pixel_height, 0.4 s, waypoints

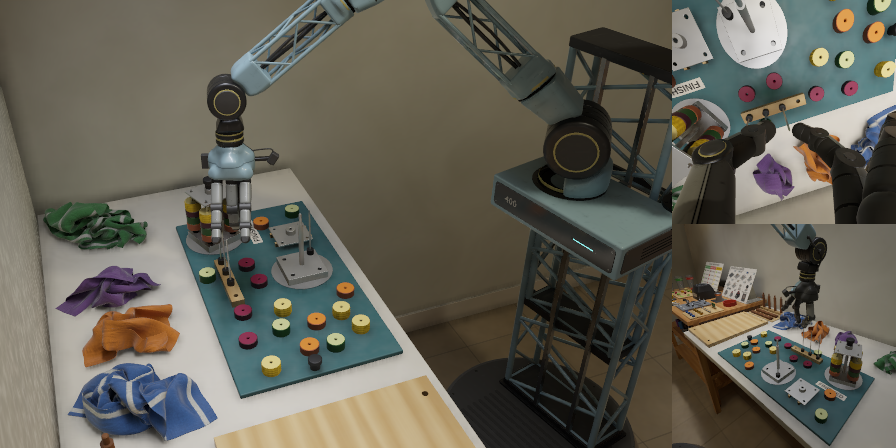R -225 897 1402, 1 99 -12, 3 -12 -99, 20, tips 0 -22 176, 30 122 159, 0 21 178, -30 122 159. Camera 1104, 0 55 84, 100 0 0

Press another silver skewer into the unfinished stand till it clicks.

R226236163500528501499t500500500i500503497m500499500r500503497
